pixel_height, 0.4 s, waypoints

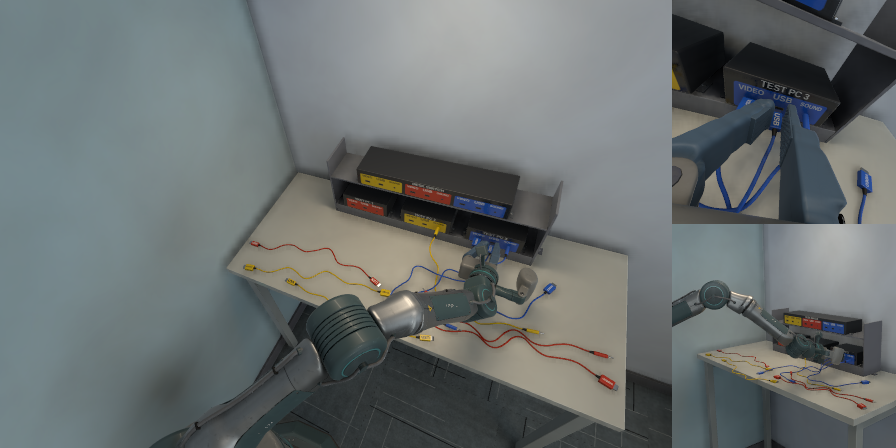R 327 872 580, 46 34 82, 88 -3 -48, 14. Base. Camera 945, -10 77 63, 99 13 0

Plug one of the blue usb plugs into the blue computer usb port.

R493245073500501501486 B500500500
